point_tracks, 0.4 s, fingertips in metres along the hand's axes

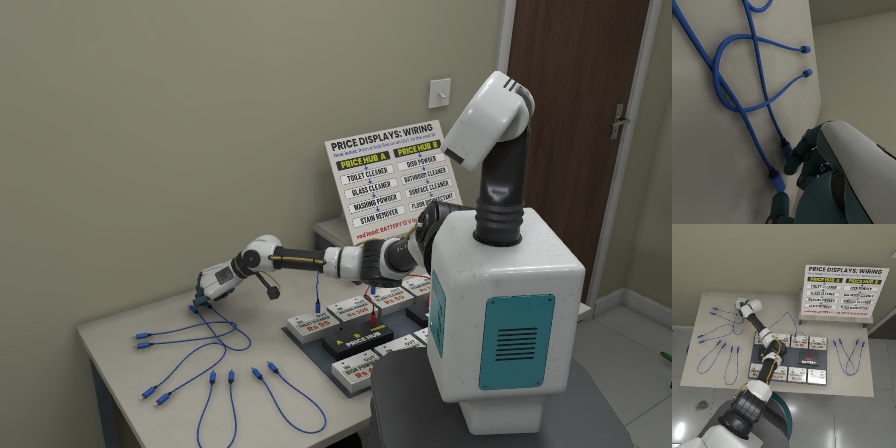R -328 199 1659, -42 48 77, -77 26 -58, 9, tips 18 30 106, 18 65 108, 6 43 74, -10 40 66, -21 39 59. Base. Camera 899, 2 -91 -42
0: (221.0, 280.9, 1.567)
1: (213.0, 298.4, 1.668)
2: (203.0, 302.0, 1.651)
3 thumb: (0.018, 0.030, 0.106)
4 index: (0.018, 0.065, 0.108)
5 middle: (0.006, 0.043, 0.074)
6 ring: (-0.010, 0.040, 0.066)
7 little: (-0.021, 0.039, 0.059)
base: (0.000, 0.000, 0.000)

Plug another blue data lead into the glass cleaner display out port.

0: (221.9, 285.2, 1.574)
1: (213.8, 302.1, 1.675)
2: (203.8, 305.8, 1.658)
4 index: (0.017, 0.065, 0.108)
5 middle: (0.006, 0.044, 0.074)
